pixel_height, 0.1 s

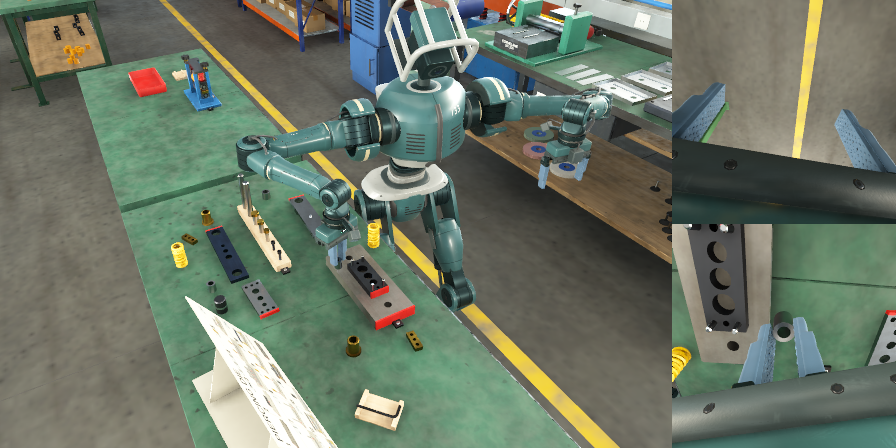R -31 937 1079, -1 100 0, -71 -1 -70, 20. L 608 836 1275, 1 100 -1, 96 0 29, 110. Base. Camera 1067, -2 61 80, 100 4 0

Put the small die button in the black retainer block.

R360259129500503499480 L560178231 B500500500
